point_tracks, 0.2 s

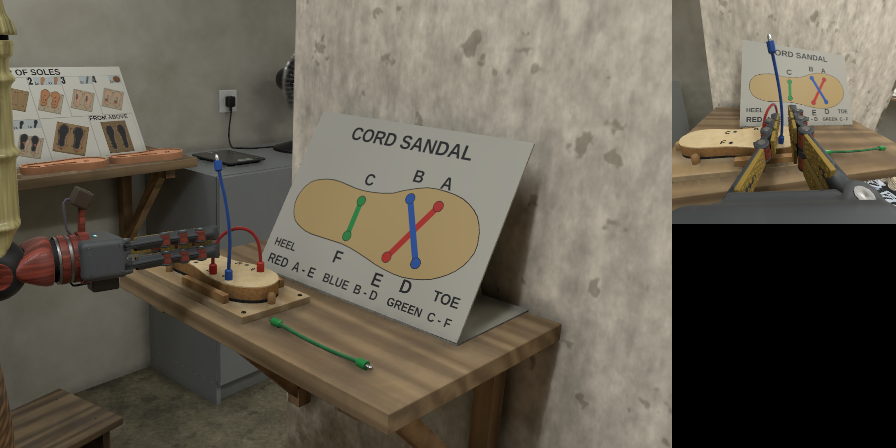R -194 26 1025, 84 -11 53, 54 11 -83, 14. Camera 407, 4 -96 -26
0: (118.4, 251.4, 0.961)
1: (197.0, 239.1, 1.039)
2: (206.0, 242.1, 1.010)

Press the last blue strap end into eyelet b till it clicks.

0: (107.8, 232.4, 0.968)
1: (191.6, 215.9, 1.028)
2: (197.1, 222.8, 0.999)
